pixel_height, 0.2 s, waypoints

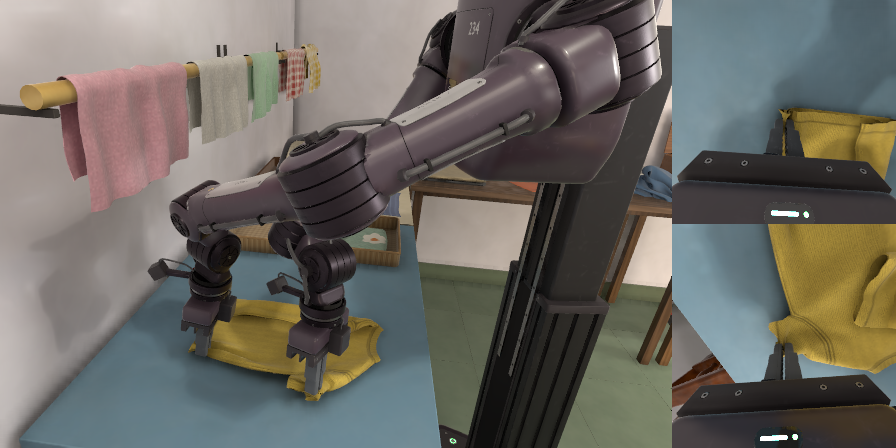R -6 510 524, -5 99 -9, 45 11 88, 3. L -209 527 620, -16 99 2, 9 0 100, 4. Base. Camera 547, 2 40 91, 100 -6 0

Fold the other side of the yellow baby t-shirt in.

R312383036500500500499 L203346018500499500497 B500500500
